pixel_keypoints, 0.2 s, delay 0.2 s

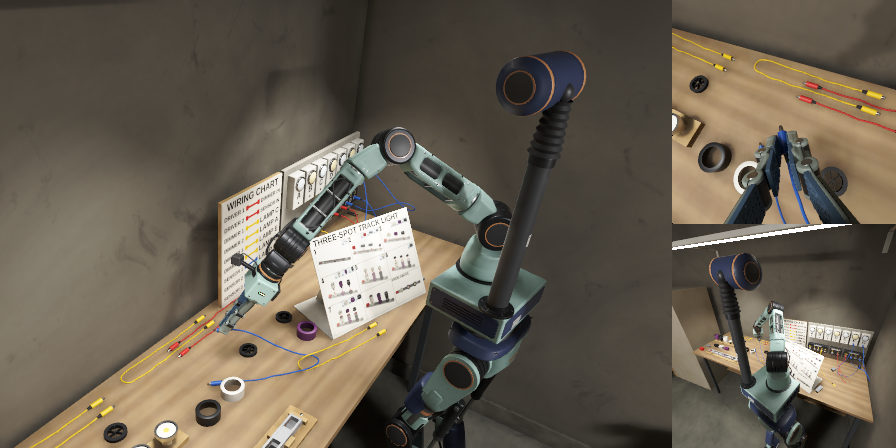R -277 254 1338, -61 73 30, -15 -48 87, 10. Base. Camera 1036, 10 -87 -48

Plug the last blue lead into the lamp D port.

R429545467400596480403588474 B500500500
